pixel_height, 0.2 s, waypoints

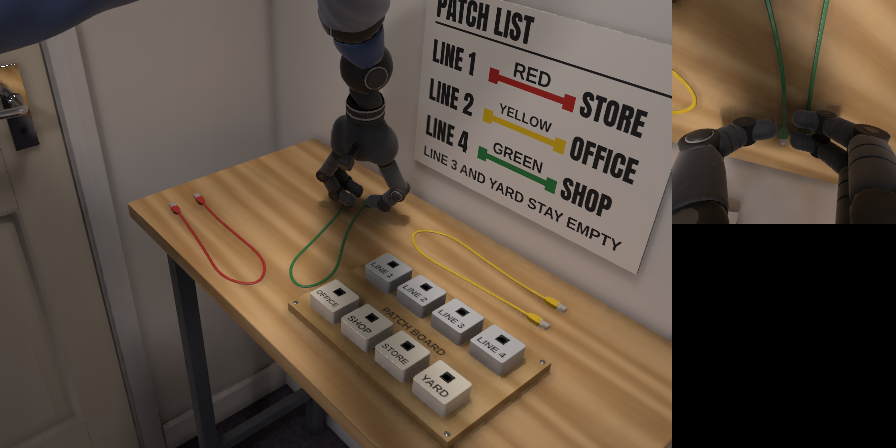R 51 589 954, 2 98 18, -89 -7 46, 15, tips 0 -19 158, 15 19 160, -15 18 160. Base. Camera 605, 0 55 83, 100 -1 0

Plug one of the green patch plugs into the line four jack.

R363202013500499500499t500500500i500500500m500500500 B500500500
